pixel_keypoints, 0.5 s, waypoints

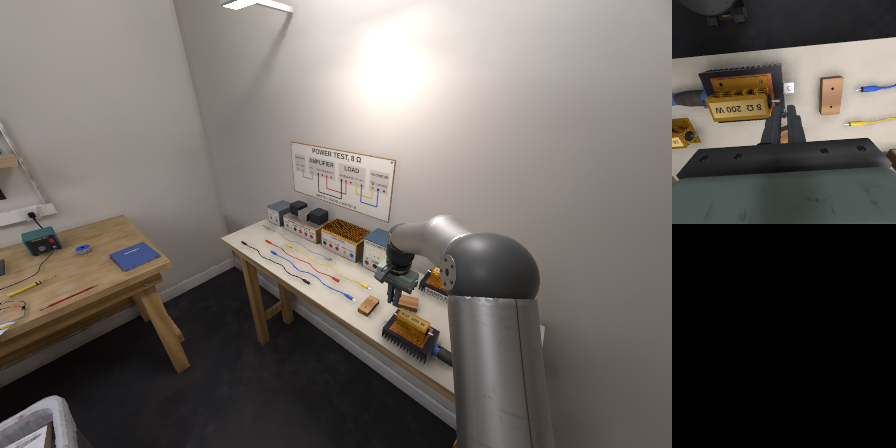R 175 232 768, 0 88 48, -77 -31 56, 8. Base. Camera 684, 0 -88 -47

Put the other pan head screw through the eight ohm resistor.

R585601397582652407575647401 B500500500
